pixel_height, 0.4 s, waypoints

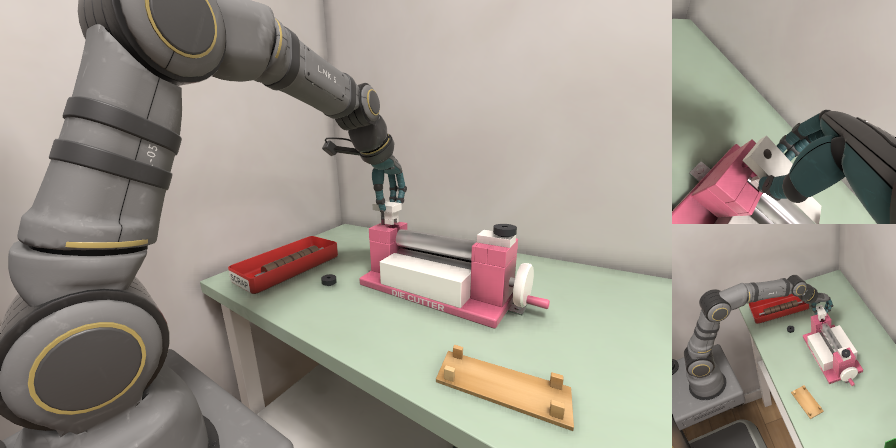R 98 150 634, 0 100 0, 67 0 74, 27, tips 13 17 105, 17 57 105, 3 56 106. Base. Camera 313, -2 28 96, 100 8 0

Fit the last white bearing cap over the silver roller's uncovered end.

R389208152500495499485t501518495i500490497m500492497 B500500500
